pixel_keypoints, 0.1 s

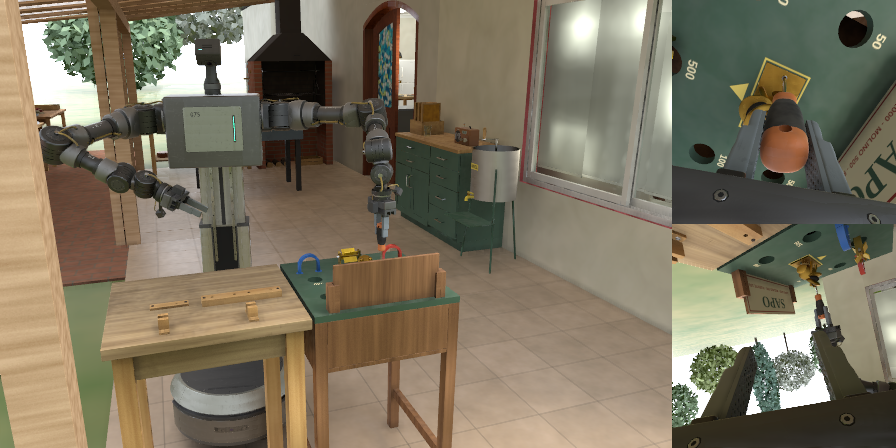R -455 -44 1889, 90 43 0, 14 -28 95, 51. L 157 28 1943, 1 96 28, 48 24 -84, 33. Base. Camera 747, -1 -96 -28

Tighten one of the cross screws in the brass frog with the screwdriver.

R333456500 L544459499547510508541509490 B500500500
